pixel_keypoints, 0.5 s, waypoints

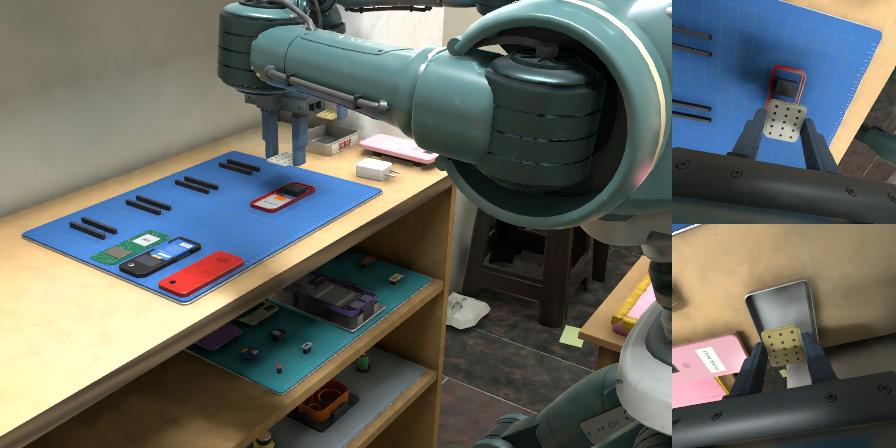R -9 -206 1387, 6 88 48, -79 -25 55, 40. L -75 -104 1146, 0 91 41, 82 24 -52, 40. Base. Camera 458, 1 -91 -41

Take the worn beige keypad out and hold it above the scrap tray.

R490229499505332501482325498 L457307530473428531444416528 B500500500
